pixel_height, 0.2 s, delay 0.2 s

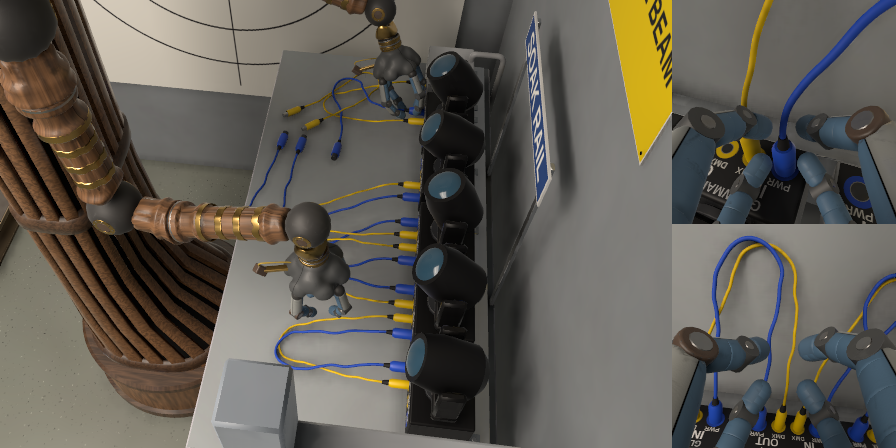R -10 1232 654, 9 100 0, 66 -6 74, 43, tips 0 -31 179, 32 0 179, 1 31 179, -31 0 179. L 225 1315 1303, 33 86 -38, -55 50 67, 38, tips 0 29 179, 28 0 179, 1 -29 180, -29 3 180. Base. Camera 1391, 1 82 57, 100 -2 0

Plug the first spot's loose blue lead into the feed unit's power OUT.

R321299159500500500501t500501499i500501500m500500500r500500500 L399096113512501502505t500504500i503499500m499498499r498497499 B499500500
